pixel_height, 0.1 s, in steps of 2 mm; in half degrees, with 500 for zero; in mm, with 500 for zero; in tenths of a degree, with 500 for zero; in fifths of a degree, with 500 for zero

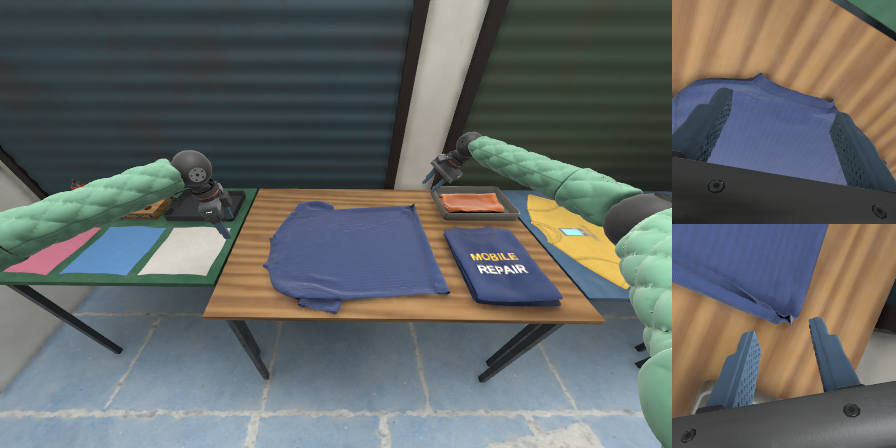R 389 543 849, -42 90 14, -55 -37 74, 40. L -339 501 557, 10 99 9, -23 -6 97, 78. Base. Head 0 41. Camera 1512, 0 67 75, 100 0 0

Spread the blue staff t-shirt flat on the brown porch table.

R428184485500500500500 L239227491498505503507 B500500500 E500500
